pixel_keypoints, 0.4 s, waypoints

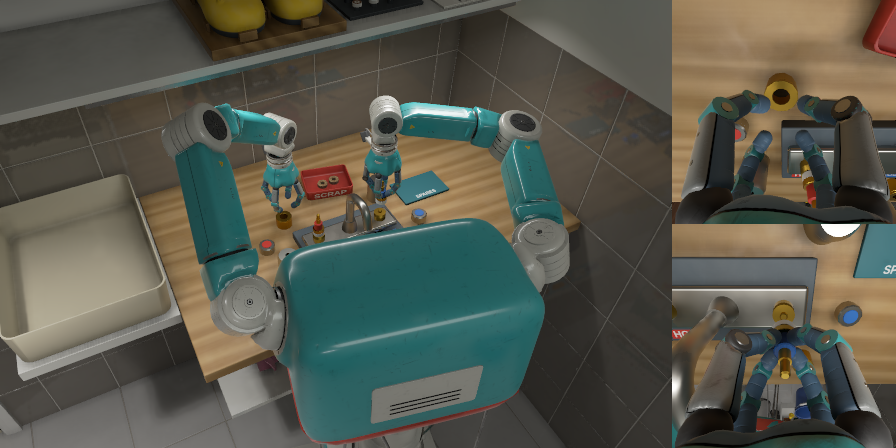R 110 -81 1374, 1 71 71, 95 22 -23, 14, tips 0 -13 123, 13 0 123, 0 15 124, -14 0 122. L -131 -56 1416, 1 71 70, 32 -67 67, 38, tips 0 26 123, 26 0 123, 0 -26 123, -25 0 123. Base. Camera 1857, 0 -71 -70

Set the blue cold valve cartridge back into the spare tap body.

R546399510540456508548458511t500518490i472504480m500469479r527504481 L444409500452454500443476500t500500500i500500500m500500500r500500500 B500500500
